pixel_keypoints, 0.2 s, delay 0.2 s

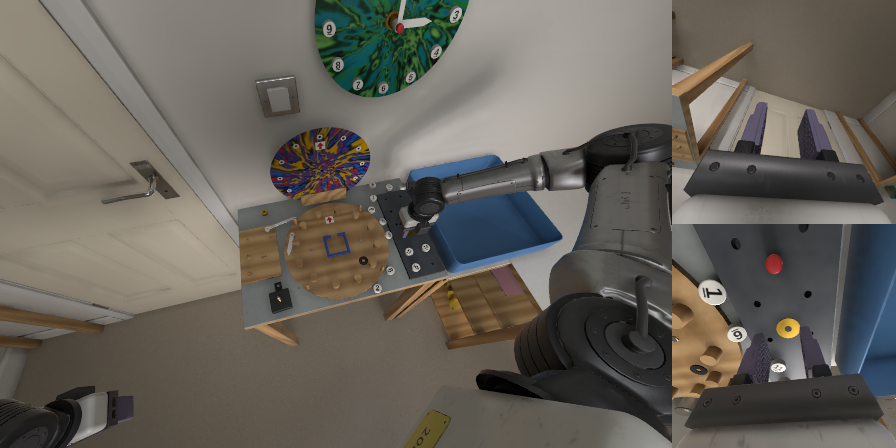R 230 17 755, 0 50 87, 97 -20 12, 38. L -418 356 452, 0 50 86, -92 34 -20, 40. Base. Head -43 59. Camera 692, 0 -51 -86

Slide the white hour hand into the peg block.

R552477478537506489552503485 L210805500 B500500500 E500500
